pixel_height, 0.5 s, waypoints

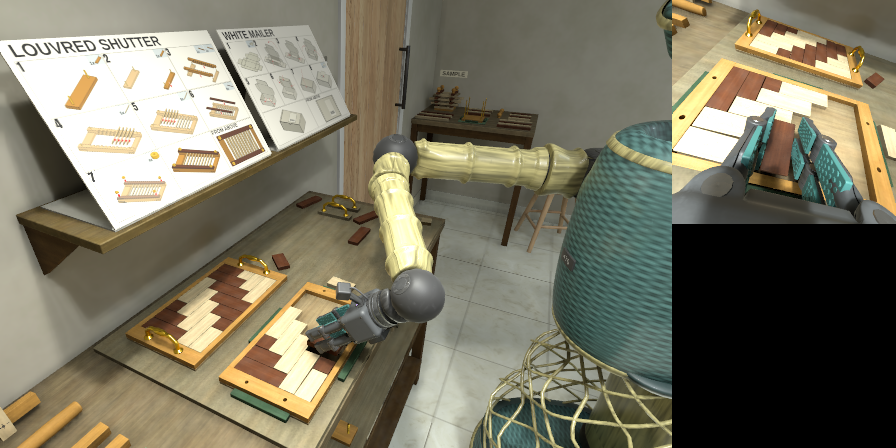R -20 561 591, -67 67 33, 44 0 90, 32. Camera 634, 0 47 88, 100 0 0

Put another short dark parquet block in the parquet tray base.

R323336062497501494491
